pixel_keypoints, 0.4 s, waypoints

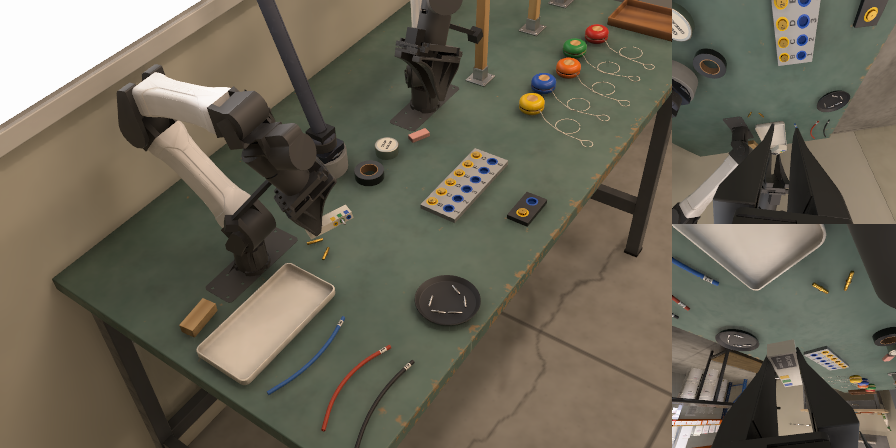R -42 4 1371, 61 49 62, -37 -51 78, 26. L 191 -244 1469, -16 94 29, 58 32 -75, 22. Camera 1081, -9 -72 -69

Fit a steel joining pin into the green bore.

R415464502461535499459515493 L620198503617299511598290506
